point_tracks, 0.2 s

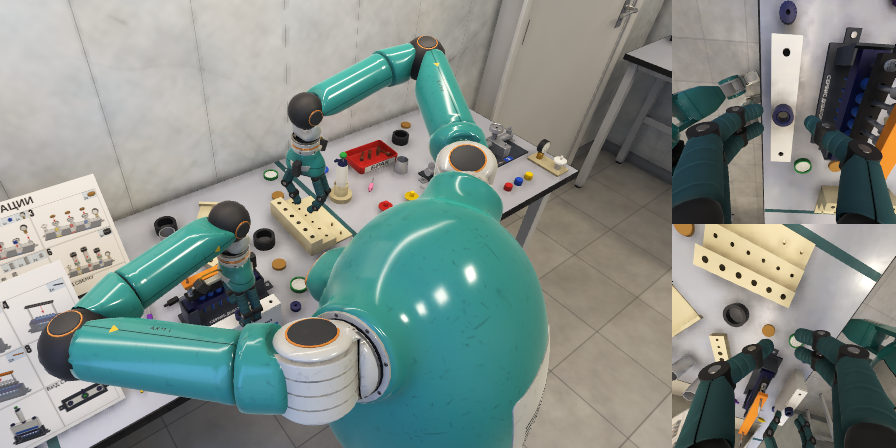R -71 -52 1137, -5 73 68, 90 33 -29, 23, tips 0 -20 146, 12 20 146, -12 19 146. L -195 170 1007, -5 75 67, -60 -55 58, 45, tips 0 32 145, 12 -31 147, -12 -31 147. Base. Camera 924, 4 -74 -67
0: (304.6, 157.5, 1.055)
1: (296.2, 197.6, 1.143)
2: (312.5, 203.4, 1.130)
3: (0.000, -0.020, 0.146)
4: (0.012, 0.020, 0.146)
5: (-0.012, 0.019, 0.146)
10: (234.1, 266.0, 0.927)
11: (231.6, 296.3, 1.025)
12: (247.2, 317.2, 0.988)
13: (0.000, 0.032, 0.145)
14: (0.012, -0.031, 0.147)
15: (-0.012, -0.031, 0.147)
base: (0.000, 0.000, 0.000)

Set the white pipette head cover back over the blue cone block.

0: (304.5, 157.5, 1.055)
1: (296.1, 197.5, 1.143)
2: (312.6, 203.4, 1.130)
3: (0.000, -0.020, 0.145)
10: (235.5, 274.3, 0.942)
11: (232.8, 303.2, 1.041)
12: (248.4, 324.2, 1.003)
15: (-0.012, -0.031, 0.146)
